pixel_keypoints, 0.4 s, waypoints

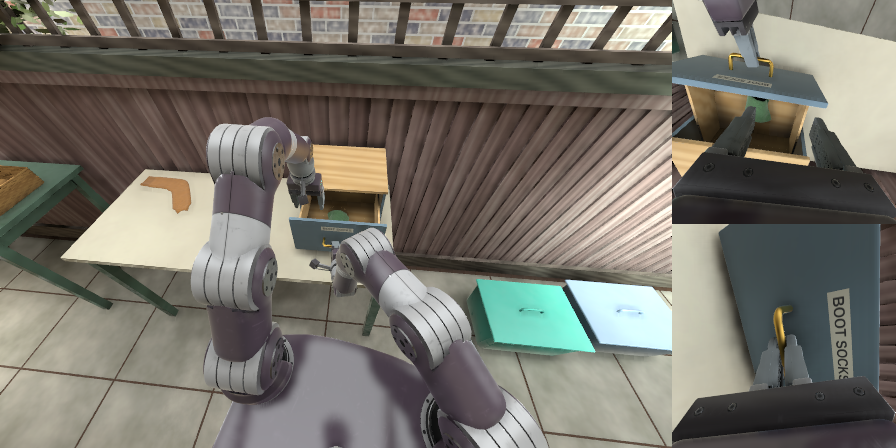R -2 85 915, -12 -44 89, 3 -90 -44, 10. L -88 -67 787, 3 53 85, -99 -8 8, 72. Base. Camera 1669, 0 -64 -77

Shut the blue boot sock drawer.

R505523577500505565500499571 L454437484447474482475477483 B500500500
